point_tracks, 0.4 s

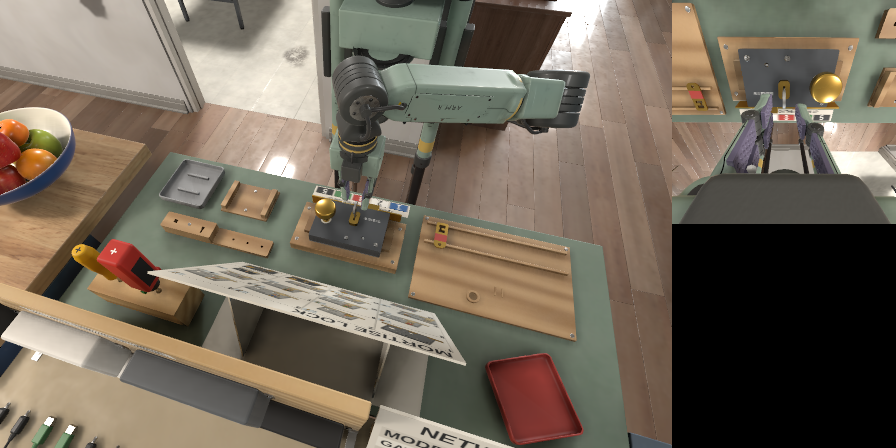R 40 -60 692, 3 50 86, -96 -23 17, 30. Base. Camera 687, -2 -54 -84
0: (356.4, 152.1, 0.588)
1: (367.3, 195.7, 0.687)
2: (343.2, 190.4, 0.696)
base: (0.000, 0.000, 0.000)

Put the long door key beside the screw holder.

0: (356.3, 154.0, 0.591)
1: (367.2, 196.9, 0.691)
2: (343.2, 191.7, 0.699)
